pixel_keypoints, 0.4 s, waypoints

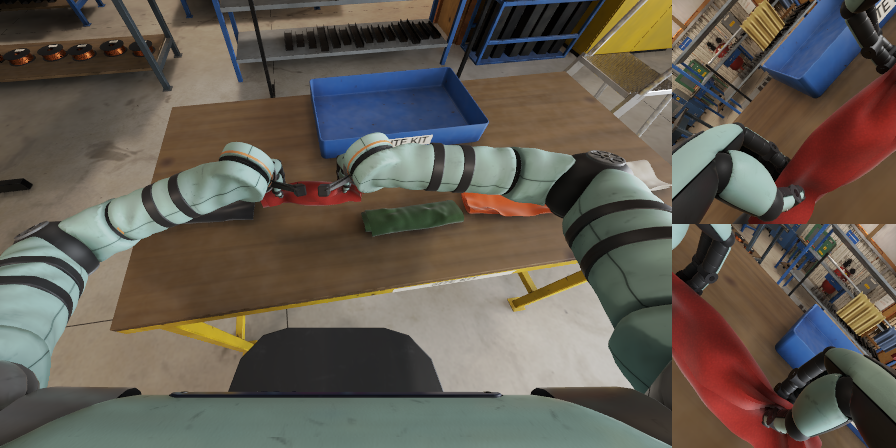R 18 -88 590, -5 48 87, -19 -86 47, 2, tips 13 30 105, 19 44 106, 3 46 104. L -126 -75 583, 3 48 87, 8 87 -48, 3, tips 13 -30 103, 18 -46 104, 3 -45 104. Base. Head 0 55. Camera 558, 0 -52 -86

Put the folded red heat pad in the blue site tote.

R539320510531391513530384507t501519493i498488495m500497499 L460318530468389529468382523t501487495i499509496m501503499 B500500500
